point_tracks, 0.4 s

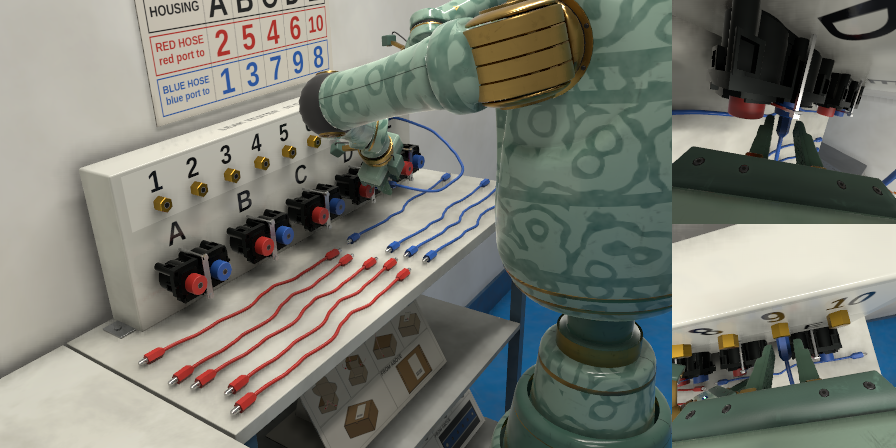R 116 -246 1425, -35 70 63, 59 -36 72, 27. L 117 -90 1386, 27 42 87, 43 -86 28, 27. Base. Camera 554, -6 -92 -40
0: (409.7, 66.6, 1.350)
1: (381.4, 114.9, 1.408)
2: (392.7, 110.0, 1.442)
10: (377.2, 153.1, 1.282)
11: (393.6, 172.5, 1.393)
12: (384.8, 190.9, 1.379)
base: (0.000, 0.000, 0.000)

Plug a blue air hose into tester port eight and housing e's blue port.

0: (411.8, 62.4, 1.345)
1: (383.3, 111.1, 1.403)
2: (394.5, 106.2, 1.437)
10: (376.8, 151.0, 1.272)
11: (393.4, 170.6, 1.382)
12: (384.5, 189.1, 1.369)
base: (0.000, 0.000, 0.001)
